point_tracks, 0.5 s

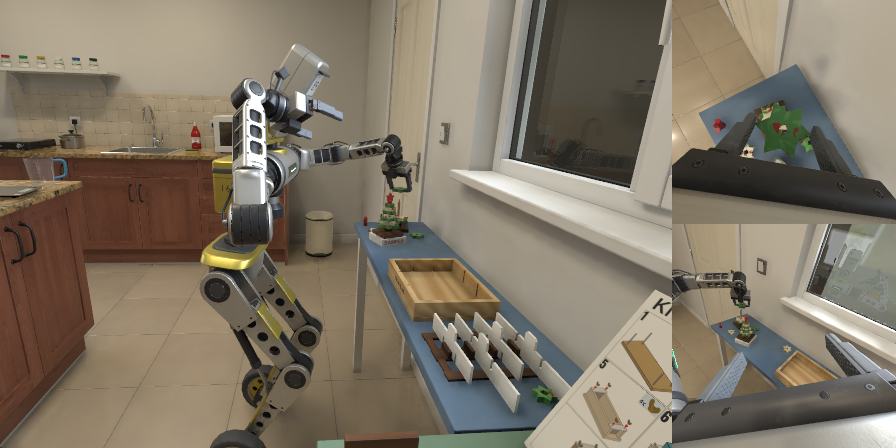R -35 -248 990, 74 13 66, 67 -21 -71, 110. L 269 -153 1637, 28 73 62, 80 18 -57, 75. Base. Camera 1276, 3 -96 -28
0: (281.4, 109.2, 0.911)
1: (305.2, 134.2, 1.036)
2: (338.4, 113.9, 0.943)
10: (394.2, 162.5, 1.563)
11: (409.8, 187.8, 1.610)
12: (389.5, 184.8, 1.665)
base: (0.000, 0.000, 0.000)

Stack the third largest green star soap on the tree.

0: (281.5, 109.2, 0.911)
1: (305.3, 134.2, 1.036)
2: (338.4, 114.0, 0.943)
10: (394.0, 169.5, 1.592)
11: (407.8, 193.8, 1.646)
12: (389.4, 191.2, 1.691)
